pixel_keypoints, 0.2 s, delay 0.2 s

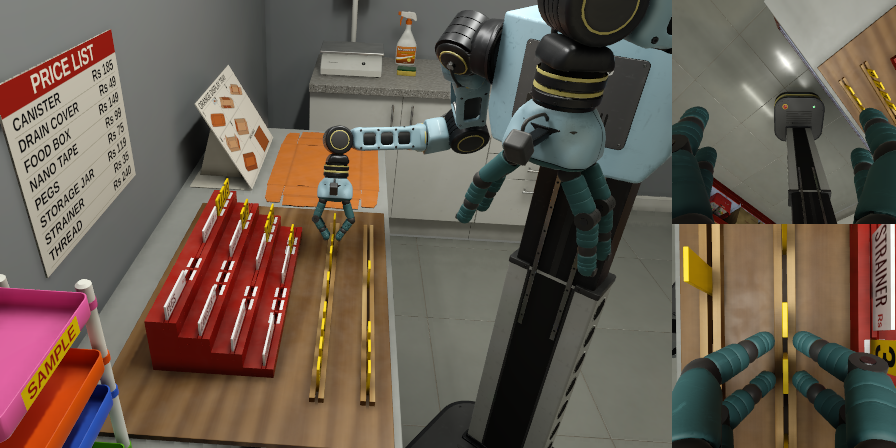R -7 23 1295, -5 99 14, -100 -6 3, 13, tips 19 -15 131, 19 15 131, -19 15 131, -19 -15 131. L 199 5 555, -4 86 51, -73 -37 57, 112, tips 19 66 131, 19 -66 131, -19 -66 131, -19 66 131. Base. Camera 774, 4 -86 -51

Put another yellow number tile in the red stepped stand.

R498447505500521506491520505t500508500i500492500m500492500r500508500 L721338500 B500500500
